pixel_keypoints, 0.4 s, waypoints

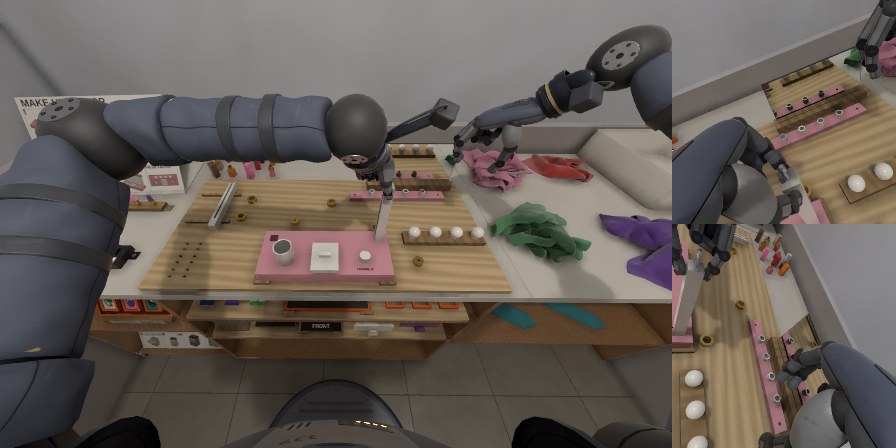R 306 -137 490, 0 67 74, -77 -48 43, 54, tips 15 13 124, 23 82 126, 6 81 125, -10 41 66, -21 39 59. L 105 -72 460, 35 61 71, -1 76 -65, 7, tips 16 -31 124, 15 -61 125, 7 -45 62, -10 -43 56, -22 -42 51. Base. Head 0 48. Camera 1307, 0 -67 -74

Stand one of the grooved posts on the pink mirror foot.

R670318500655414503623398497t500500500m500500500r500500500l500500500 L537378520550458522549448511t499491498i501508497m500500501r500500500l500500500
